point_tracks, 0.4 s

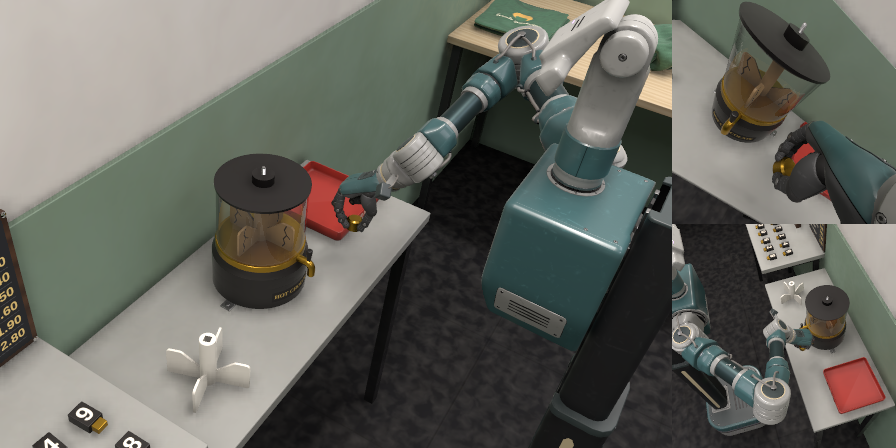R 35 -2 1422, -9 78 62, -87 -37 33, 18, tips 14 30 124, 23 58 124, 7 68 126, -10 43 56, -22 42 51. Base. Camera 1054, 10 -77 -64
0: (358.7, 174.2, 1.348)
1: (360.3, 225.6, 1.416)
2: (344.0, 218.8, 1.429)
3: (0.014, 0.030, 0.124)
4: (0.023, 0.058, 0.124)
5: (0.007, 0.068, 0.126)
6: (-0.010, 0.043, 0.056)
7: (-0.022, 0.042, 0.051)
base: (0.000, 0.000, 0.000)

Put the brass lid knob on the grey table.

0: (355.7, 213.7, 1.411)
1: (353.8, 259.8, 1.482)
2: (345.0, 255.0, 1.491)
3: (0.017, 0.048, 0.119)
4: (0.023, 0.055, 0.123)
5: (0.006, 0.053, 0.120)
